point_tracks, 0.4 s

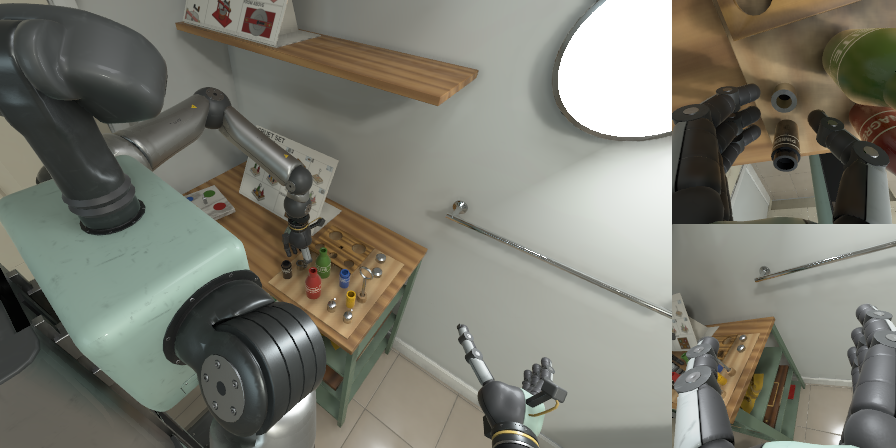R 303 236 572, 31 -47 83, 89 46 -7, 126, tips 0 -75 145, 23 74 147, 0 74 147, -23 74 147. L -120 108 1029, -6 70 71, 55 62 -56, 46, tips 0 33 145, 23 -31 147, 0 -31 147, -23 -31 147. Base. Camera 851, 4 -73 -68
0: (509.7, 415.4, 0.473)
1: (463.4, 332.1, 0.577)
2: (536.8, 371.0, 0.567)
3: (0.000, -0.075, 0.145)
4: (0.023, 0.074, 0.147)
5: (0.000, 0.074, 0.147)
6: (-0.023, 0.074, 0.147)
10: (297.7, 231.0, 0.943)
11: (303.7, 262.6, 1.010)
12: (293.9, 249.1, 1.047)
13: (0.000, 0.033, 0.145)
14: (0.023, -0.031, 0.147)
15: (0.000, -0.031, 0.147)
16: (-0.023, -0.031, 0.147)
base: (0.000, 0.000, 0.000)

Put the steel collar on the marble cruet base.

0: (509.7, 415.2, 0.473)
1: (463.4, 331.9, 0.577)
2: (536.8, 370.8, 0.567)
10: (298.3, 238.3, 0.968)
11: (303.9, 268.4, 1.035)
12: (294.7, 255.5, 1.071)
13: (0.000, 0.032, 0.145)
14: (0.023, -0.030, 0.147)
15: (0.000, -0.030, 0.147)
16: (-0.023, -0.030, 0.147)
